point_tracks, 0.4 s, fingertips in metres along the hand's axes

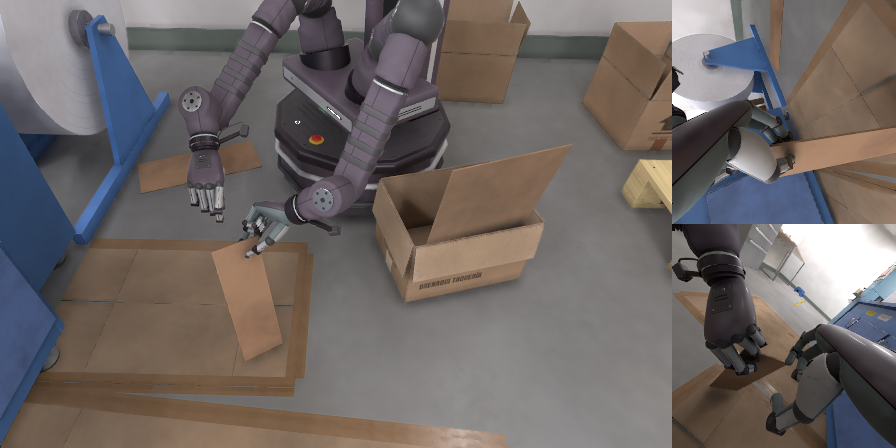R -256 -17 1015, 5 87 48, 19 47 -86, 27, tips 15 11 122, 15 72 122, 6 35 80, -9 32 71, -22 32 63. L -197 63 1016, -65 75 9, 48 50 -72, 0, tips 15 -39 138, 25 -51 140, 6 -52 140, -9 -36 58, -23 -36 52. Camera 1081, 0 -71 -71
0: (212.0, 166.0, 0.957)
1: (221.9, 211.0, 1.035)
2: (221.2, 220.5, 0.994)
3 thumb: (0.015, 0.011, 0.122)
4 index: (0.015, 0.072, 0.122)
5 middle: (0.006, 0.035, 0.080)
6 ring: (-0.009, 0.032, 0.071)
7 little: (-0.022, 0.032, 0.063)
10: (282.0, 210.9, 1.005)
11: (249.5, 253.4, 1.009)
12: (246.5, 248.6, 1.023)
13 thumb: (0.015, -0.039, 0.138)
14 index: (0.025, -0.051, 0.140)
15 middle: (0.006, -0.052, 0.140)
16 ring: (-0.009, -0.036, 0.058)
17 little: (-0.023, -0.036, 0.052)

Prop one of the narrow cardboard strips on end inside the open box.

0: (197.5, 139.0, 1.027)
1: (207.8, 182.8, 1.106)
2: (206.7, 190.8, 1.065)
3 thumb: (0.016, 0.011, 0.122)
4 index: (0.015, 0.071, 0.122)
6 ring: (-0.009, 0.032, 0.070)
7 little: (-0.022, 0.032, 0.062)
10: (288.3, 186.2, 0.974)
11: (254.1, 229.2, 0.982)
12: (250.6, 223.8, 0.996)
13 thumb: (0.018, -0.066, 0.125)
14 index: (0.020, -0.036, 0.133)
15 middle: (0.005, -0.038, 0.132)
16 ring: (-0.009, -0.037, 0.058)
